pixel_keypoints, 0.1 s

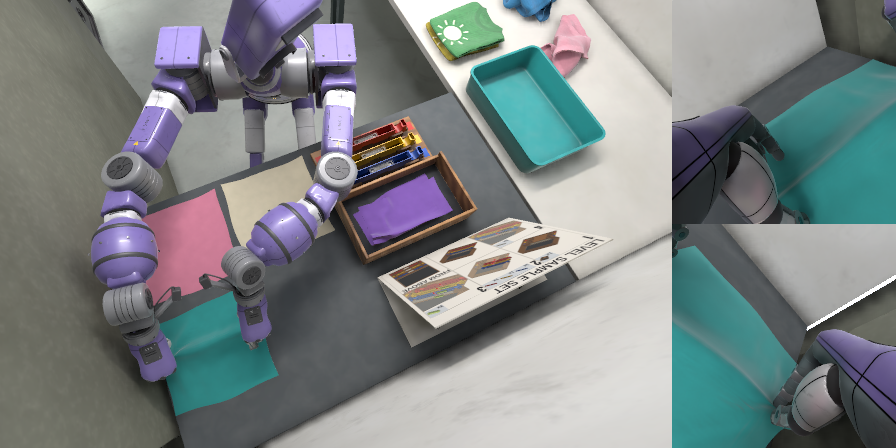R -388 317 815, -27 41 87, 42 87 -28, 0, tips 14 37 125, 17 50 125, 7 45 63, -10 43 55. L -206 253 862, -17 34 92, -28 -92 28, 41, tips 15 -8 124, 15 -86 125, 6 -43 74, -10 -40 66. Base. Camera 933, 4 -32 -95

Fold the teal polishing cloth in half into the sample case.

R324696500t504524491i505477488m500500501r500500500 L412646502412632503418673501t500500500i500500500m500500500r500500500 B500500500
